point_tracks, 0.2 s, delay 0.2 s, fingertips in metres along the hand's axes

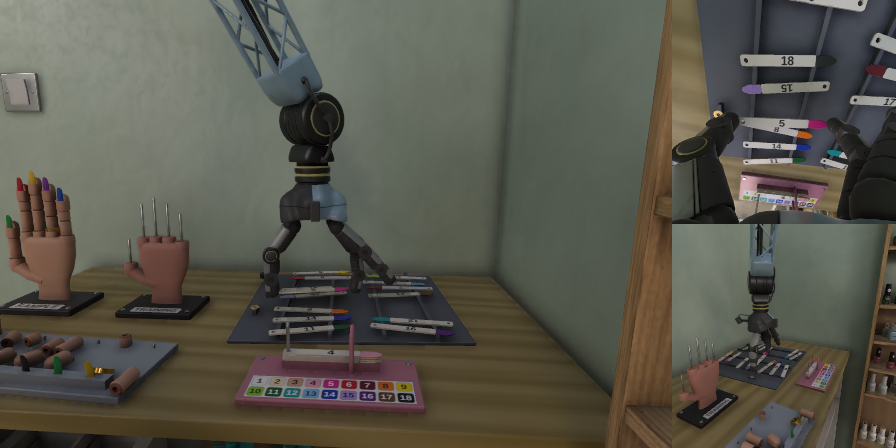R -37 103 708, 1 98 18, 99 -3 10, 122, tips 0 -74 178, 30 127 155, 0 71 179, -30 125 156. Base. Camera 284, 0 -98 -18
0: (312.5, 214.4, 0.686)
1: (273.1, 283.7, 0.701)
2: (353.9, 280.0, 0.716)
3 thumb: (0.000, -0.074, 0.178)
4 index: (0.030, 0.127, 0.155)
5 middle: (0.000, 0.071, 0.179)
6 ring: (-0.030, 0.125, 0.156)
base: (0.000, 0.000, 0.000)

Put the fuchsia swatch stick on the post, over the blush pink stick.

0: (317.9, 195.5, 0.603)
1: (278.4, 273.8, 0.622)
2: (360.5, 271.6, 0.627)
3 thumb: (0.000, -0.069, 0.179)
5 middle: (0.000, 0.065, 0.180)
6 ring: (-0.030, 0.126, 0.156)
